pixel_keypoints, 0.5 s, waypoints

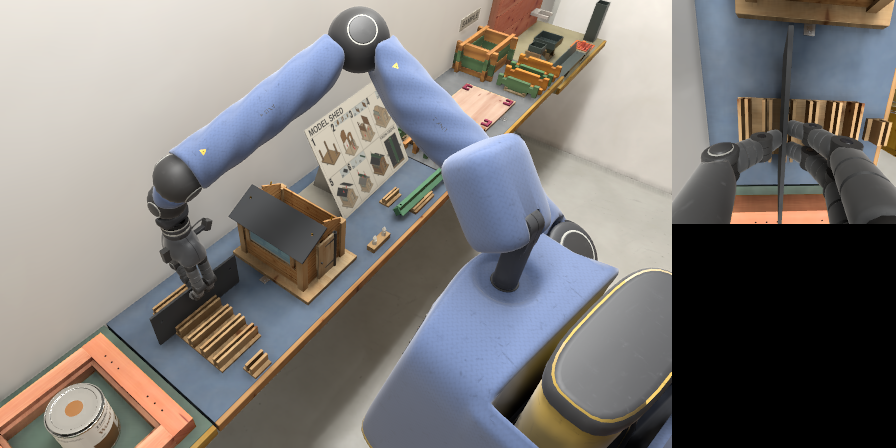R -328 144 1208, 2 73 68, 77 42 -48, 1, tips 0 -13 176, 15 11 178, -15 11 178. Base. Camera 1066, 2 -71 -70

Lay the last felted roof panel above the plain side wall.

R346525484355579484359583487t500526485i500480490m500481490 B500500500
